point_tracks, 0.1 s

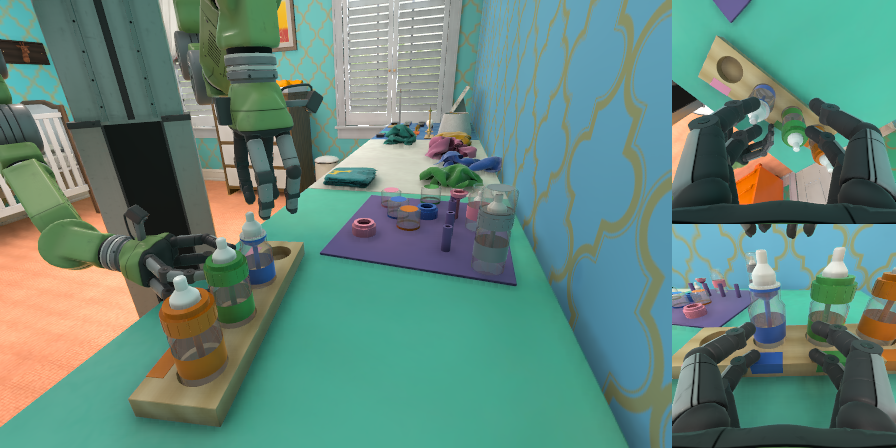R -191 73 508, 98 15 -10, -15 41 -90, 61, tips 19 -39 147, 18 38 147, -18 39 146, -18 -38 147. L -93 -35 444, 4 92 40, 49 33 -81, 53, tips 19 35 146, 18 -34 146, -18 -35 146, -18 35 147. Base. Camera 322, -5 -91 -40
0: (146.0, 256.7, 0.520)
1: (227.1, 255.9, 0.545)
2: (202.0, 283.3, 0.472)
3: (0.019, -0.039, 0.147)
4: (0.018, 0.038, 0.147)
5: (-0.018, 0.039, 0.146)
6: (-0.018, -0.038, 0.147)
10: (256.2, 106.7, 0.397)
11: (277.3, 205.4, 0.415)
12: (260.5, 191.4, 0.474)
13: (0.019, 0.035, 0.146)
14: (0.018, -0.034, 0.146)
15: (-0.018, -0.035, 0.146)
16: (-0.018, 0.035, 0.147)
base: (0.000, 0.000, 0.000)

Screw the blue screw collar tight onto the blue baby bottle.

0: (155.2, 250.6, 0.540)
1: (233.3, 249.8, 0.566)
2: (210.3, 275.5, 0.492)
4: (0.018, 0.039, 0.147)
6: (-0.018, -0.039, 0.147)
10: (274.6, 107.1, 0.415)
11: (298.8, 200.4, 0.437)
12: (272.5, 189.1, 0.490)
14: (0.018, -0.035, 0.146)
